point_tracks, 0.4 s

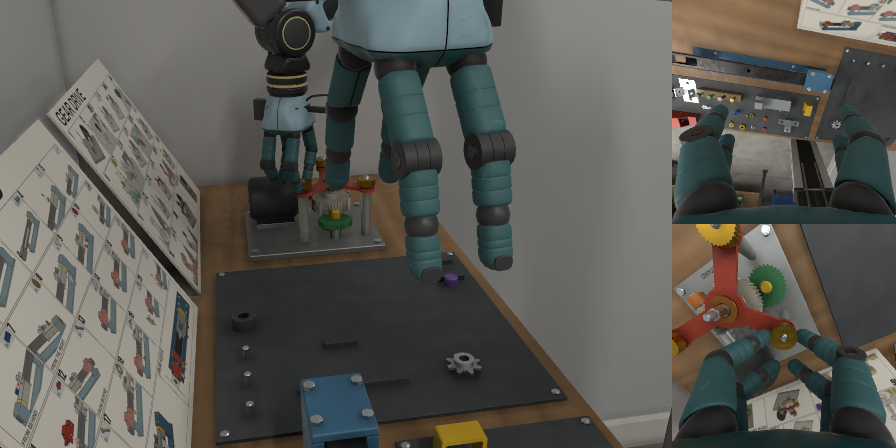R -69 -68 999, 1 92 39, -31 37 -88, 23, tips 18 -19 131, 19 20 131, -19 12 128, -19 -12 128. L 38 -13 362, 2 92 39, -31 -37 88, 112, tips 19 66 131, 19 -66 131, -19 -66 131, -19 66 131. Base. Camera 1286, -2 -92 -39
0: (286.8, 101.2, 0.952)
1: (295.1, 174.5, 1.017)
2: (284.8, 183.2, 0.980)
3: (0.018, -0.019, 0.131)
4: (0.019, 0.020, 0.131)
5: (-0.019, 0.012, 0.128)
6: (-0.019, -0.012, 0.128)
10: (409.3, -31.2, 0.315)
11: (362.9, 165.7, 0.419)
12: (459.8, 247.2, 0.304)
13: (0.019, 0.066, 0.131)
14: (0.019, -0.066, 0.131)
15: (-0.019, -0.066, 0.131)
16: (-0.019, 0.066, 0.131)
base: (0.000, 0.000, 0.000)

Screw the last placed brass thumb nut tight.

0: (296.4, 99.5, 0.964)
1: (307.8, 175.4, 1.013)
2: (290.7, 176.9, 1.008)
3: (0.018, -0.010, 0.128)
4: (0.019, 0.005, 0.126)
5: (-0.019, 0.007, 0.126)
6: (-0.019, -0.007, 0.126)
10: (409.6, -31.1, 0.315)
11: (363.0, 165.7, 0.419)
12: (459.9, 247.3, 0.304)
